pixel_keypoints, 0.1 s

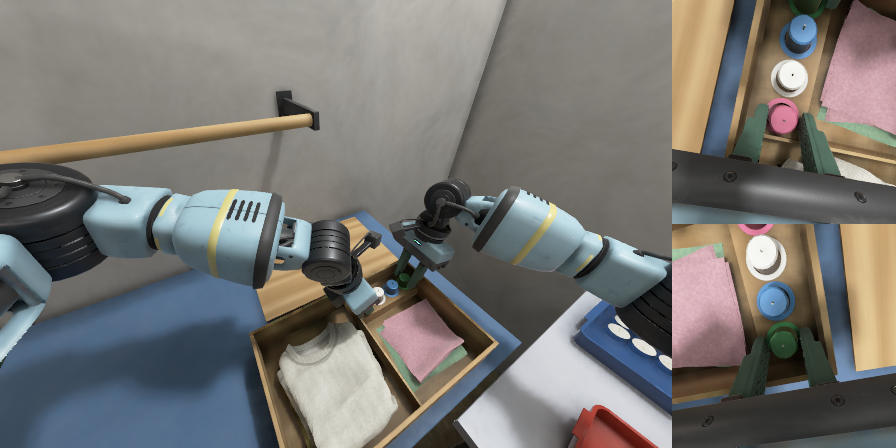R 165 125 529, -23 84 49, -50 -54 68, 32. L 57 165 478, 34 60 73, 51 53 -67, 32. Base. Head 0 38. Camera 482, 0 -79 -61

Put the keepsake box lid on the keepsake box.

R592510485 L506574477 B500500500 E500500
